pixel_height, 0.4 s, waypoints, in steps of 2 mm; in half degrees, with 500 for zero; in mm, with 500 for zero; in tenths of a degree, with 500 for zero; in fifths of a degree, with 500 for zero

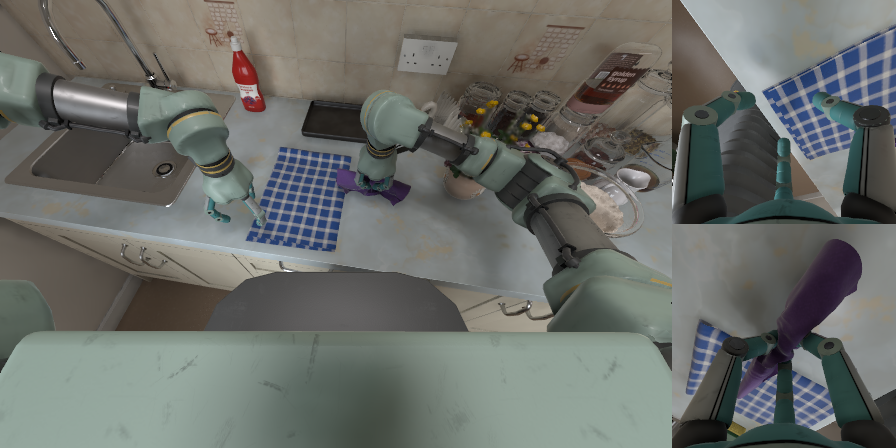R 98 519 421, 3 98 17, -17 18 -97, 3, tips 0 -10 146, 8 5 145, -8 6 146. L -209 483 310, 0 100 0, 10 0 99, 73, tips 0 45 146, 39 -22 146, -39 -22 147. Base. Head 0 60. Camera 1482, 0 87 50, 100 0 0

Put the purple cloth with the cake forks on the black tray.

R399188482499511500498t500515492i483490488m517488488 L244210500500499500501t500501500i500500500m500500500 B507522539
